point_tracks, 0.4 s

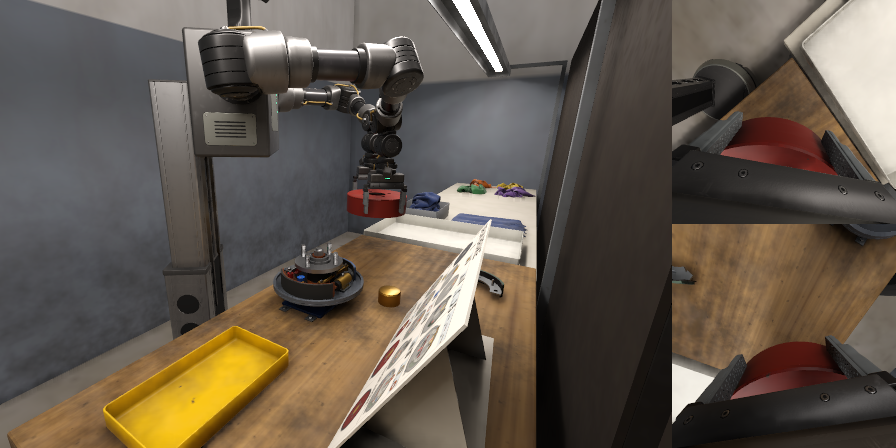R 159 -48 1057, -2 96 27, -99 1 -13, 110. L 135 -104 1250, -3 96 27, 99 -1 12, 110. Base. Camera 425, 2 -96 -27
0: (385.0, 172.5, 1.025)
1: (401.5, 208.6, 1.065)
2: (363.6, 208.9, 1.049)
10: (370.9, 165.9, 1.217)
11: (385.2, 196.7, 1.258)
12: (352.9, 196.6, 1.242)
base: (0.000, 0.000, 0.000)

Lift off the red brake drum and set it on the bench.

0: (382.8, 175.5, 1.038)
1: (399.1, 210.6, 1.082)
2: (361.7, 211.1, 1.067)
10: (370.9, 169.1, 1.208)
11: (385.9, 200.1, 1.244)
12: (353.2, 200.3, 1.229)
